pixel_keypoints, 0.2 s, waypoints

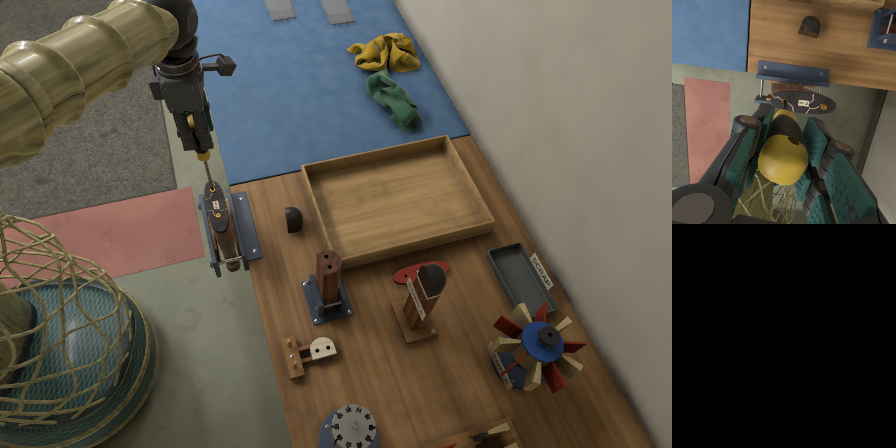R -245 -162 892, -4 54 84, 13 84 -53, 31. Base. Camera 983, 5 -53 -85

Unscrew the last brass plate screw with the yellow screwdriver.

R349289507360361496365372517 B500500500
